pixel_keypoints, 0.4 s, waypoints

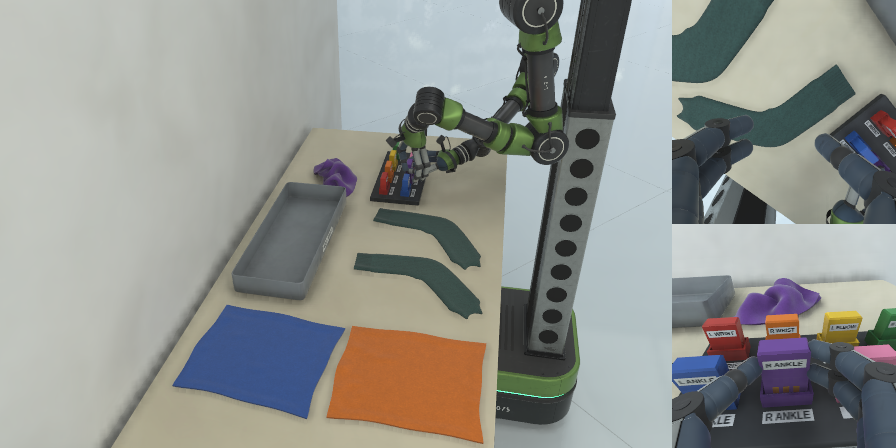R 254 -190 2086, -90 14 40, 25 -58 77, 37, tips 0 -27 145, 12 28 147, -12 27 147. L 213 -148 1785, 4 83 56, -44 -48 76, 53, tips 0 36 145, 12 -35 146, -12 -34 146. Base. Camera 1080, -4 -83 -55

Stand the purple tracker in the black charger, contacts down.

R611408503574422506576412501t500512497i500490498m500490498 L575363500566411502582430498t500500500i500499500m500500500 B500500500
